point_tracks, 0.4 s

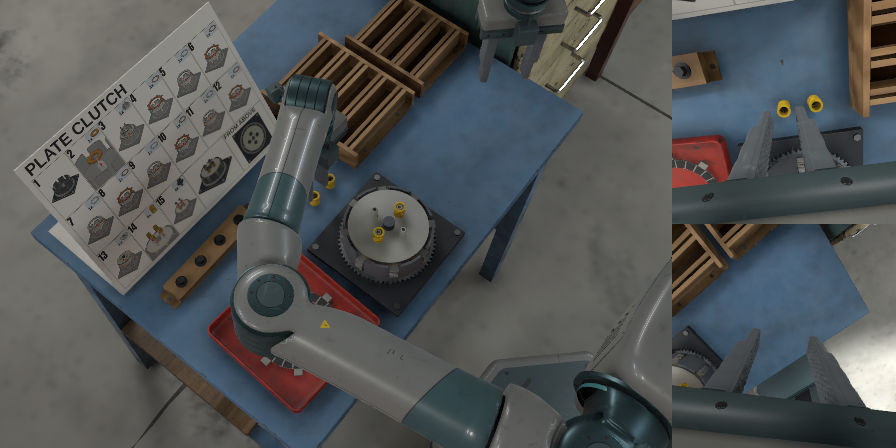R 284 -258 1424, 0 44 90, 99 -10 5, 60. L -38 -66 1484, 0 45 89, 63 -69 35, 29. Camera 2140, 0 -44 -90
0: (517.5, 23.2, 1.316)
1: (480.1, 71.9, 1.422)
2: (526.8, 67.7, 1.426)
10: (311.2, 149.2, 1.377)
11: (322.0, 175.7, 1.493)
12: (304.1, 194.7, 1.476)

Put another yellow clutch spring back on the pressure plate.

0: (517.7, 23.2, 1.316)
1: (480.4, 71.9, 1.422)
2: (527.1, 67.7, 1.426)
10: (311.6, 150.7, 1.382)
11: (321.8, 176.7, 1.499)
12: (304.1, 195.7, 1.481)
